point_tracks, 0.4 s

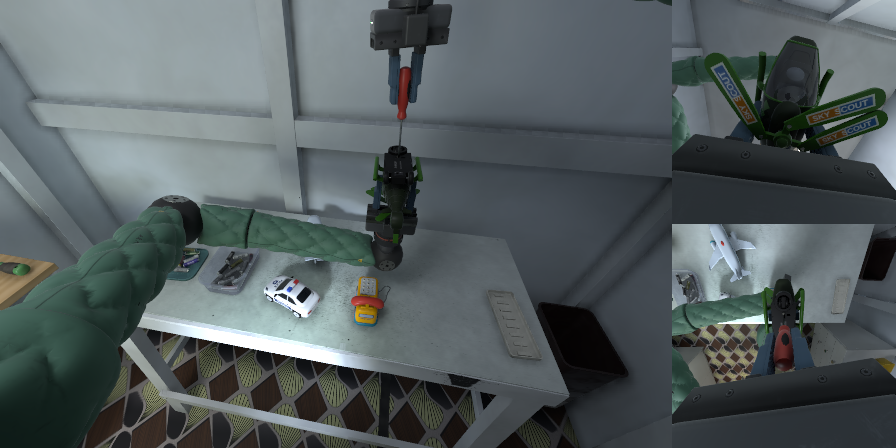R 117 -225 475, 7 77 63, 100 -9 0, 22. L 125 -85 562, -1 -77 -64, -99 -9 12, 57. Base. Head 9 39. Camera 689, 0 -77 -64
0: (409.1, 6.8, 0.399)
1: (390.3, 95.4, 0.475)
2: (414.0, 93.2, 0.475)
10: (388.5, 226.4, 0.639)
11: (376.6, 180.7, 0.567)
12: (414.3, 183.4, 0.558)
base: (0.000, 0.000, 0.000)
head: (0.164, 0.681)

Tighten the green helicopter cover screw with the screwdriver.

0: (410.3, 8.7, 0.400)
1: (398.4, 95.0, 0.482)
2: (407.6, 96.8, 0.469)
10: (388.6, 225.3, 0.637)
11: (379.1, 179.6, 0.564)
12: (412.2, 182.0, 0.556)
